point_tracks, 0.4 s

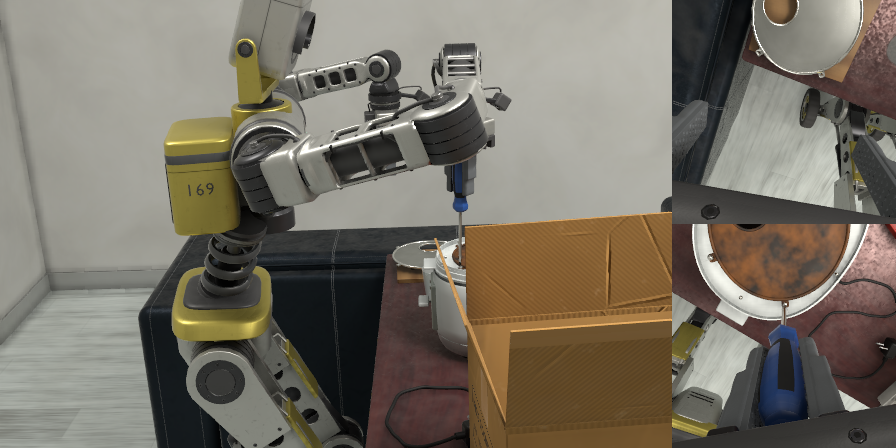R 210 -64 1633, 5 94 35, 66 23 -71, 24. L 113 -134 2094, 7 94 33, 6 33 -94, 110. Base. Camera 817, -7 -94 -33
0: (459.1, 115.3, 1.592)
1: (449.6, 182.1, 1.649)
2: (469.3, 187.4, 1.618)
10: (384.3, 106.7, 2.054)
11: (390.5, 169.4, 2.033)
12: (384.0, 153.3, 2.155)
base: (0.000, 0.000, 0.000)

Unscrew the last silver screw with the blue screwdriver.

0: (459.6, 114.8, 1.592)
1: (459.8, 182.6, 1.642)
2: (459.9, 186.3, 1.624)
10: (384.3, 106.7, 2.054)
11: (390.6, 169.5, 2.033)
12: (384.0, 153.3, 2.155)
